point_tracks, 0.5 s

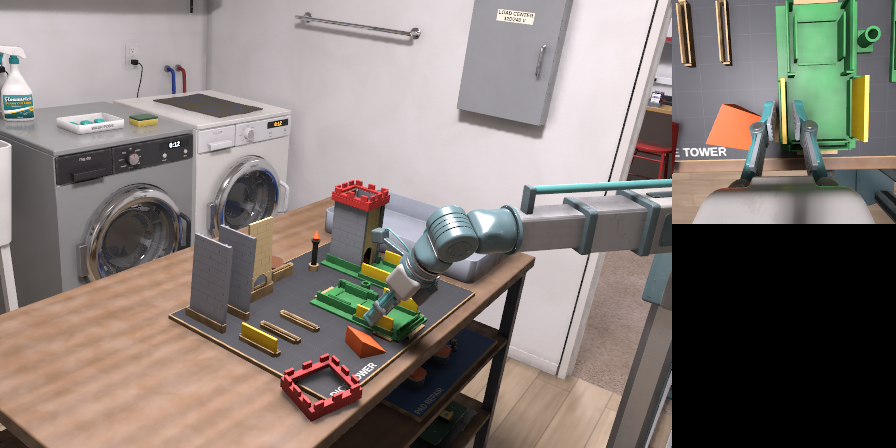R 75 164 1153, -50 65 57, 58 -24 78, 21. Base. Camera 609, 10 -93 -36
0: (413.3, 273.0, 1.084)
1: (370.1, 316.6, 1.137)
2: (382.0, 308.7, 1.169)
base: (0.000, 0.000, 0.000)

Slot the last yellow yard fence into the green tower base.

0: (420.5, 247.8, 1.041)
1: (374.9, 294.6, 1.093)
2: (387.9, 286.5, 1.127)
